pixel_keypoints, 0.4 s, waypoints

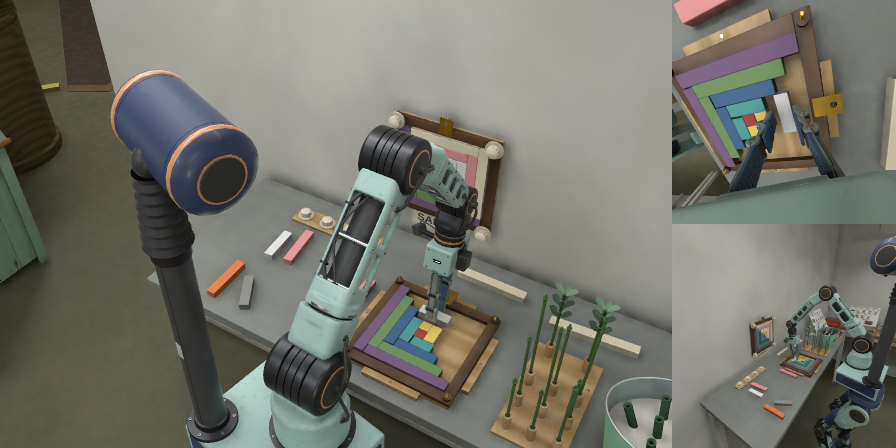R 222 185 1557, -7 84 53, 54 -42 73, 31. Base. Camera 1205, -3 -76 -65

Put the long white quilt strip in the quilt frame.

R602565492588640492599623492 B500500500
